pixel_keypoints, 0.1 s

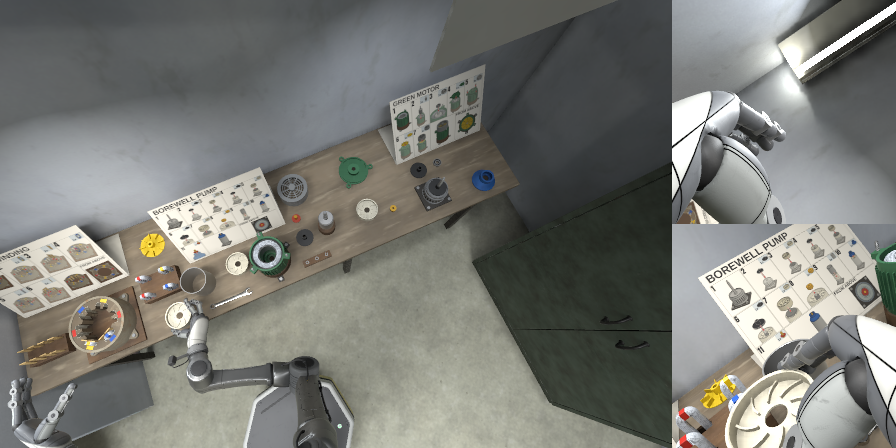R -544 322 1246, -77 -22 59, 44 -86 25, 86, tips 10 -3 134, 25 102 138, 7 97 136, -11 45 61. L -674 378 818, 8 -97 21, 100 7 -5, 104, tips 9 10 133, 25 -112 135, 7 -113 135, -11 -113 131. Base. Camera 1436, -1 -28 -96

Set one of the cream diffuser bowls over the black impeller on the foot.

R375652477348647481364611477t500516502i499500500m500491499r500501500 L196827500235746500184738500 B500500500
